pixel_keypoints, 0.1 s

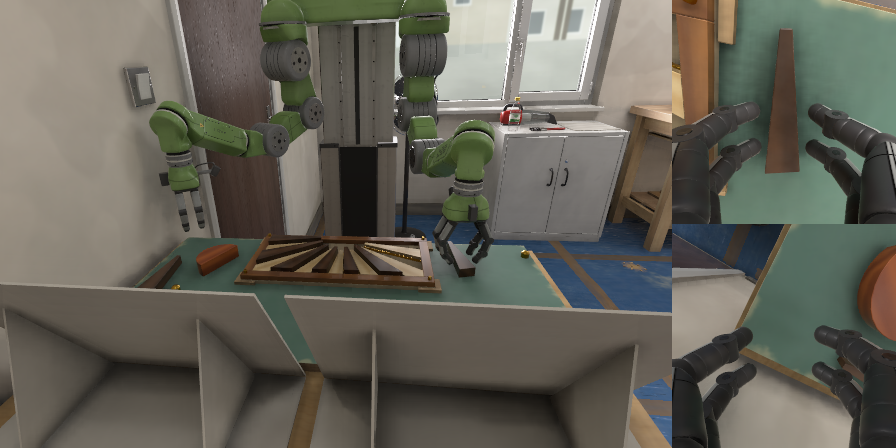R -376 -10 983, 4 91 41, 41 36 -84, 51, tips 19 -34 146, 18 34 146, -18 34 147, -18 -34 147. L 284 69 858, 4 91 41, 100 -5 2, 40, tips 18 28 146, 18 -29 146, -18 -29 146, -18 29 146. Base. Camera 472, -4 -91 -41

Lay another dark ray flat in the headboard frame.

R347427500356487497358499503t500500500i500500500m500500500r500500500 L628474504630545503613546504t500489500i500511500m500512500r500488500 B500500500
